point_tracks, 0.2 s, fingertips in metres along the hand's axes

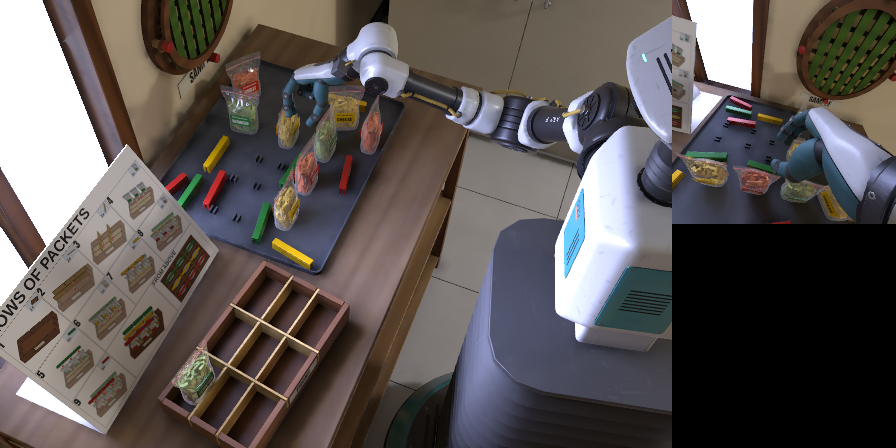R -71 -222 1457, -27 77 57, -84 -48 25, 30, tips 15 24 125, 23 69 125, 6 69 125, -10 40 67, -22 39 60. Base. Camera 2044, 0 -58 -82
0: (315.2, 60.8, 1.388)
1: (310.5, 119.4, 1.451)
2: (290.2, 108.6, 1.463)
3 thumb: (0.015, 0.024, 0.125)
4 index: (0.023, 0.069, 0.125)
5 middle: (0.006, 0.069, 0.125)
6 ring: (-0.010, 0.040, 0.067)
7 little: (-0.022, 0.039, 0.060)
base: (0.000, 0.000, 0.000)

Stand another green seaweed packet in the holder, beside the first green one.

0: (324.4, 49.2, 1.406)
1: (321.9, 108.6, 1.465)
2: (300.0, 100.0, 1.474)
7 little: (-0.021, 0.039, 0.059)
